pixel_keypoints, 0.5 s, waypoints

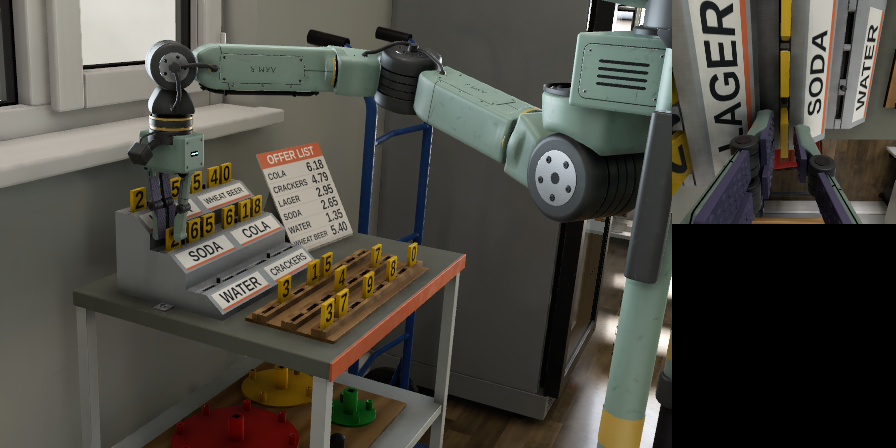R -252 5 1224, -5 96 28, 89 17 -43, 16. Base. Camera 485, 5 -96 -28

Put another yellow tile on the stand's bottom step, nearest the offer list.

R367354493357467493377472493
